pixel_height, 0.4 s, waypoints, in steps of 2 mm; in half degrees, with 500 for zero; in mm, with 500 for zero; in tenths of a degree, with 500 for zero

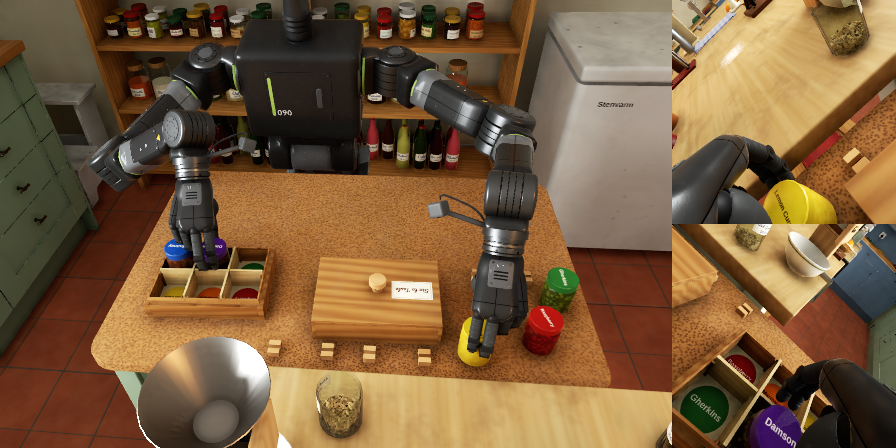R -255 658 691, 0 100 0, 6 0 -100, 63, tips 15 8 125, 24 85 126, 7 86 126, -10 40 66, -21 39 60. L 203 668 498, 0 100 0, 22 0 98, 45, tips 16 -15 124, 24 -75 125, 6 -76 125, -10 -43 56, -22 -42 51. Base. Camera 1590, -2 66 75, 100 3 0

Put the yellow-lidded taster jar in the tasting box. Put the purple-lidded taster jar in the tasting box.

R202227489499498499500t500500500i500500500m500500500r500500500l500500500 L474307488500501500485t503467491i498517497m500515495r500500500l501501500
